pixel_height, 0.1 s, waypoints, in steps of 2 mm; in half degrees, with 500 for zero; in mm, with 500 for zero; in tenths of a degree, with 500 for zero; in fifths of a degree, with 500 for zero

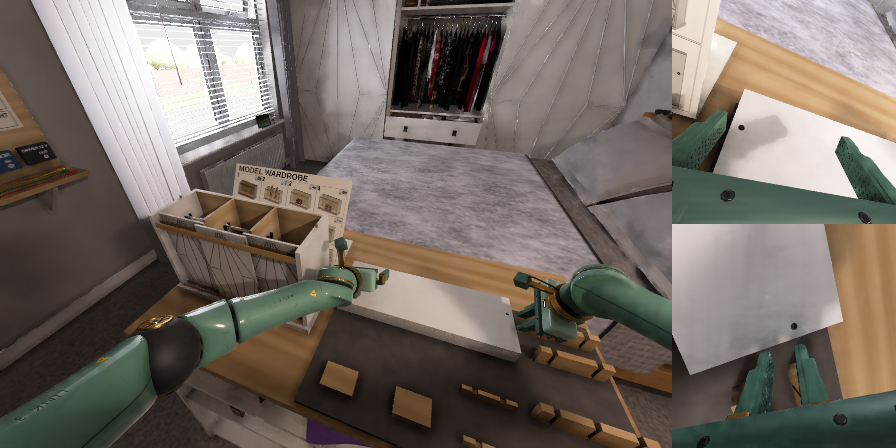R 443 533 373, -3 93 37, 37 -33 87, 22. L 77 507 511, 39 53 75, 92 -20 -34, 110. Base. Head 0 34. Camera 1379, 0 56 83, 100 0 0

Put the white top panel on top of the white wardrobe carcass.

R517328408 L363279422499499501500 B500501500 E496501
